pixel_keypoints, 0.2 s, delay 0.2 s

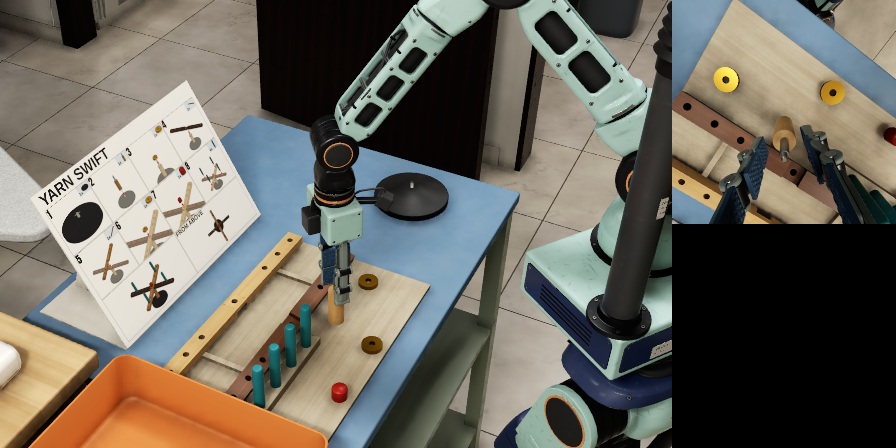R -1 99 1649, 1 79 62, 39 57 -73, 44. Base. Camera 1191, 1 -79 -62

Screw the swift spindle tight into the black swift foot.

R498525512491589511506624511 B500500500
